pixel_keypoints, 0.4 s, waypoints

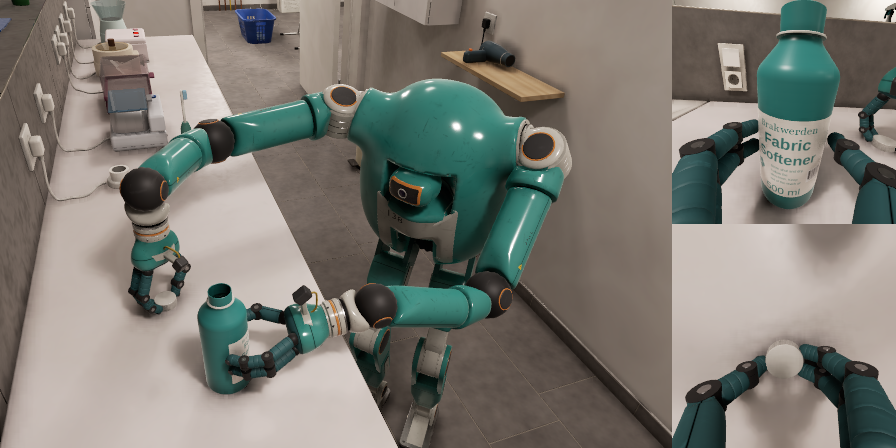R -323 138 974, -4 83 55, -58 43 -69, 30, tips 0 -24 144, 12 24 146, -12 21 146. L -157 190 799, -95 24 -22, -31 -54 78, 73, tips 0 57 146, 12 -33 147, -12 -33 147. Camera 686, 4 -83 -56

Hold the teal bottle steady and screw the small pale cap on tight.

R319531500336600495321615505t500524490i500481494m500483494 L472649500394652497403713504t500500500i500507500m500507500
